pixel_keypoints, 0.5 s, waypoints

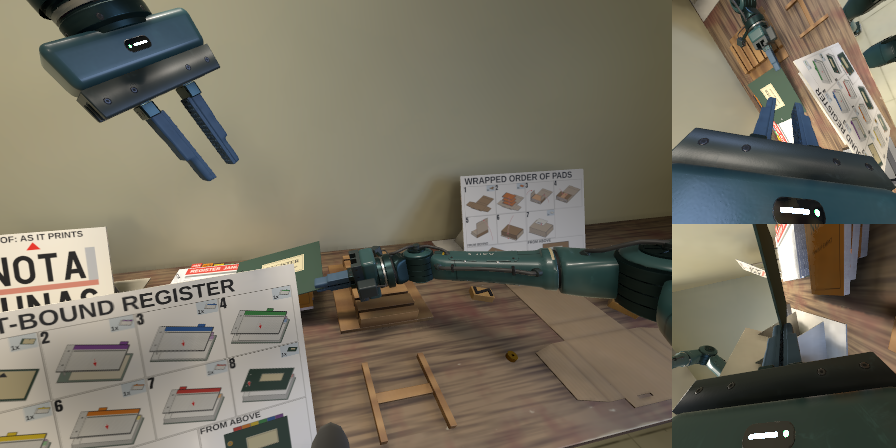R -32 129 478, -97 22 8, 23 79 57, 2. L -140 -72 259, 32 70 64, -55 69 -47, 24. Base. Camera 494, 0 -84 -54

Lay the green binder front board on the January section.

R474566585423579577426585568 L281213500 B500500500
